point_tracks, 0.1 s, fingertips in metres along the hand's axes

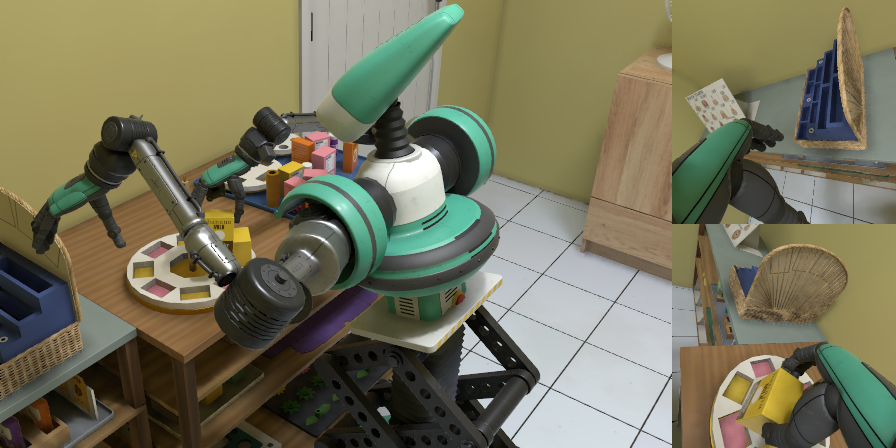R -244 -14 1578, -8 91 40, -98 1 -20, 56, tips 15 12 124, 23 83 125, 6 83 125, -10 42 56, -22 42 51. L -410 27 1229, -1 86 51, 100 2 -1, 96, tips 15 12 123, 21 -106 124, 4 -106 125, -13 -107 122, -28 -104 102. Base. Camera 1753, 2 -86 -52
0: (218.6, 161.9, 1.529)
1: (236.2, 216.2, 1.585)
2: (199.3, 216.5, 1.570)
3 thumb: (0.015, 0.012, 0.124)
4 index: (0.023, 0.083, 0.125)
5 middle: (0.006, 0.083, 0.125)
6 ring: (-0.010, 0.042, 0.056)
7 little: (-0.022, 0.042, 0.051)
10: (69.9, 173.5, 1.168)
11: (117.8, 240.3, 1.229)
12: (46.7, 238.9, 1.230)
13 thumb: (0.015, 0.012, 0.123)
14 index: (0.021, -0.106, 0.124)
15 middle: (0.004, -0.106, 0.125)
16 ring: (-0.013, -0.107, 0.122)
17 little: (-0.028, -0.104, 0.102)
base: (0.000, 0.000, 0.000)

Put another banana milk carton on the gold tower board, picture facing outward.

0: (202.9, 182.0, 1.523)
1: (216.8, 236.2, 1.577)
2: (186.8, 236.4, 1.563)
3 thumb: (0.016, 0.030, 0.122)
4 index: (0.023, 0.073, 0.124)
5 middle: (0.006, 0.074, 0.123)
10: (70.0, 173.3, 1.168)
11: (118.0, 240.1, 1.229)
12: (46.9, 238.7, 1.230)
